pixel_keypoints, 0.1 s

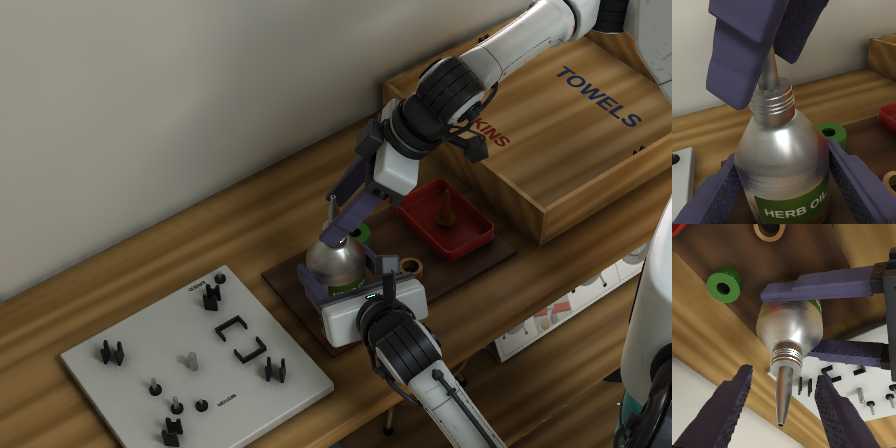R -1 -10 1446, -51 55 66, -12 72 -69, 62. L -1 56 1520, -33 -36 87, 93 -28 23, 79. Base. Camera 2013, -3 -69 -72

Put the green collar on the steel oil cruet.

R549402498503451498496518498 L529615500529545499468574501 B500500500
